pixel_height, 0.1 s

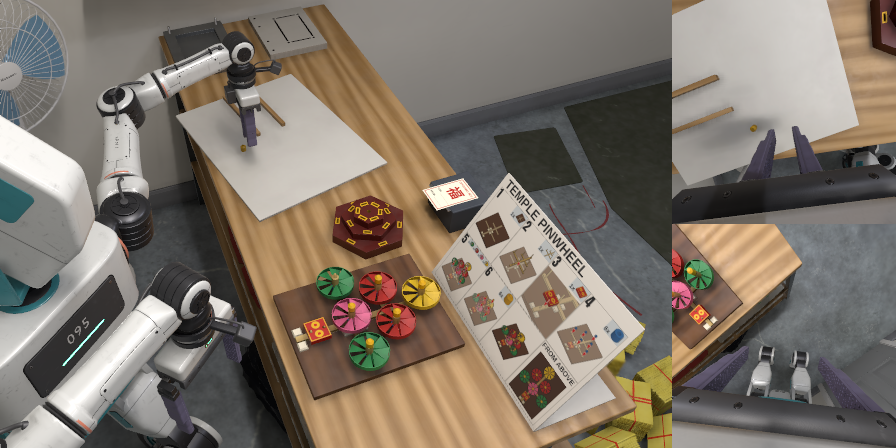R -206 924 511, 0 100 0, -44 0 -90, 128. L -230 1047 1305, 0 100 -1, 36 -1 -93, 31. Base. Camera 1160, 0 73 69, 100 0 0

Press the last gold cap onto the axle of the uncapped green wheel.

R210387236500500500500 L244130100501500500500 B500500500
